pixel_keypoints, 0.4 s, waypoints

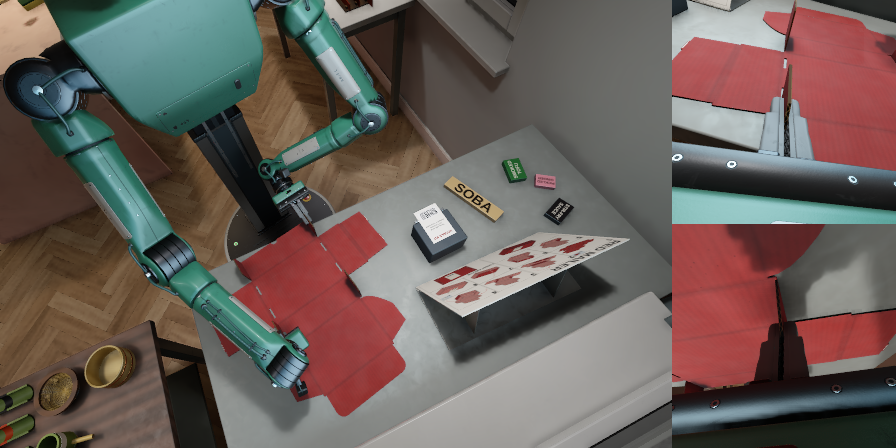R -145 314 976, -19 3 98, -81 56 -18, 2. L -91 -11 1132, 57 80 -17, -82 55 -18, 2. Base. Camera 1049, -10 -44 -89

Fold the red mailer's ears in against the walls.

R446683498448664498444668499 L452448463471498489475495487 B500499500
